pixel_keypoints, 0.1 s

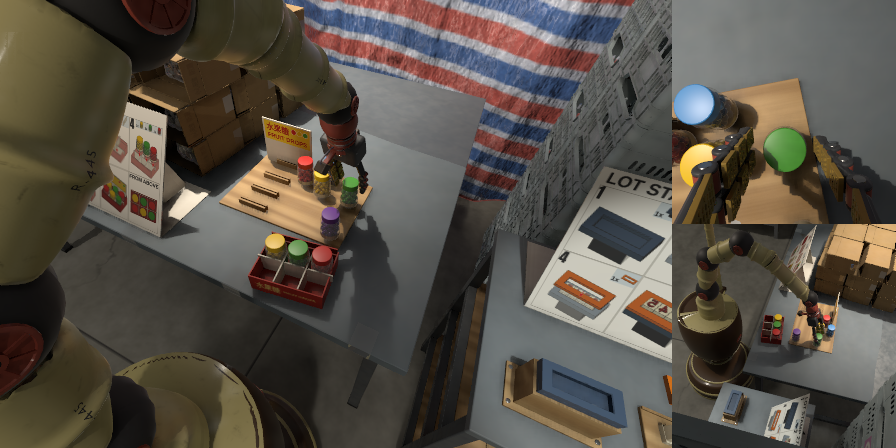R 37 -113 816, 14 41 90, 84 43 -33, 64. Base. Camera 632, 4 -65 -76

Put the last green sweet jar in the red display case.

R508394500506431492520441508 B500500500
